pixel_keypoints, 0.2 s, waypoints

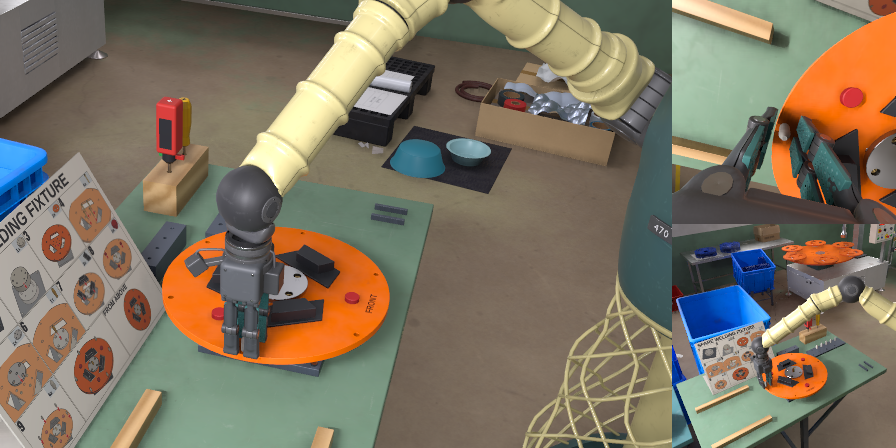R -131 163 1268, -7 85 51, 22 -49 84, 29. Base. Camera 911, 9 -86 -51

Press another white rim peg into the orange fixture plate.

R411542490404660490415631490 B500500500
